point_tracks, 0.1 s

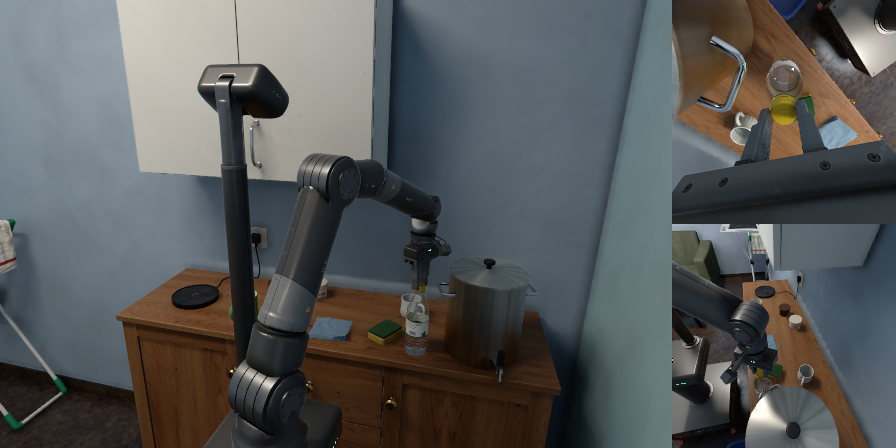R 237 167 1255, 0 95 31, -72 22 -66, 30. Camera 765, 0 -95 -31
0: (421.3, 242.4, 1.217)
1: (423.8, 279.5, 1.271)
2: (413.3, 284.9, 1.238)

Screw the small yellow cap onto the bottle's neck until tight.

0: (421.2, 249.3, 1.223)
1: (421.3, 287.9, 1.265)
2: (415.9, 289.5, 1.256)
